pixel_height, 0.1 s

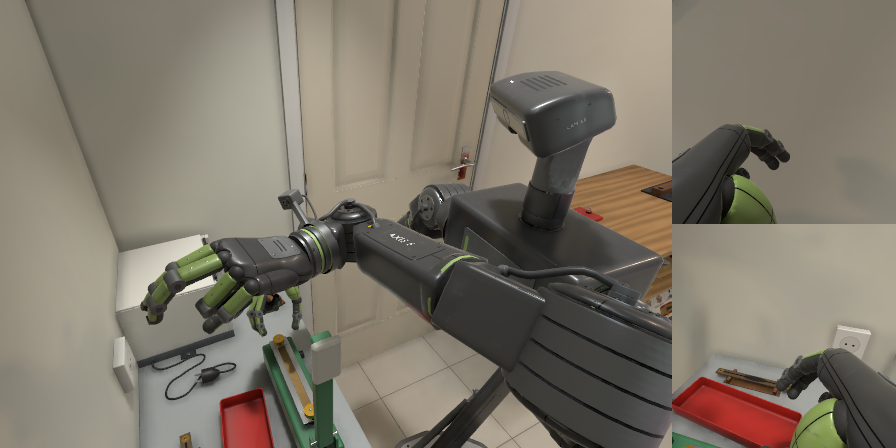R -128 590 570, 8 82 -57, -91 -18 -38, 56, tips 15 12 124, 24 82 125, 6 82 125, -10 40 66, -21 39 60. L -163 286 293, -71 58 -41, 35 79 51, 70, tips 15 -4 124, 24 -89 125, 7 -89 125, -10 -40 66, -21 -39 59. Base. Camera 814, -1 51 86, 100 1 0

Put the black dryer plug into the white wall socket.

R274327220499508499501t500500500i500501499m500500500r500500500l500500500 L186315528500500500499t500500500i500500500m500500499r500500500l500500500 B500500500
